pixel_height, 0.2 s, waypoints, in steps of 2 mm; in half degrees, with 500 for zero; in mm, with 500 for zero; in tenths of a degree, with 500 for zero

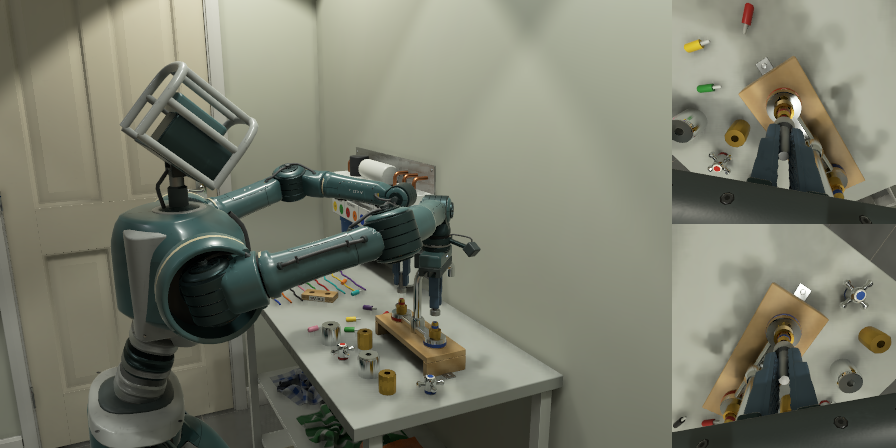R 208 491 1241, 0 100 -1, -40 -1 -92, 11. L 148 490 1389, 0 100 -1, 92 0 -40, 11. Base. Camera 1444, -1 24 97, 100 3 0

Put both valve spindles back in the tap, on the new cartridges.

R434308468500501500490 L400286467500499500490 B500500500
